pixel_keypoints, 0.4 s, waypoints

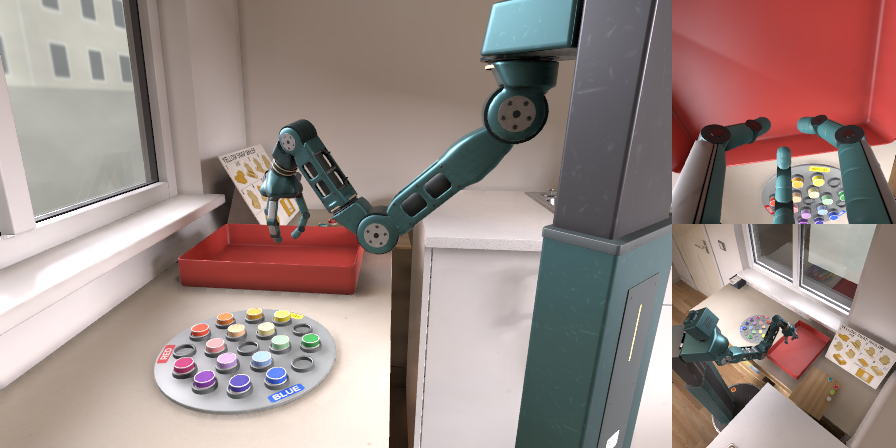R -127 22 1022, 0 96 27, 67 20 -72, 38, tips 0 -27 152, 23 14 152, -24 14 152. Base. Camera 1239, -1 -96 -27

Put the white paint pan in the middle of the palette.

R468423638463484637474491631t500500500i501500500m500500500 B500500500
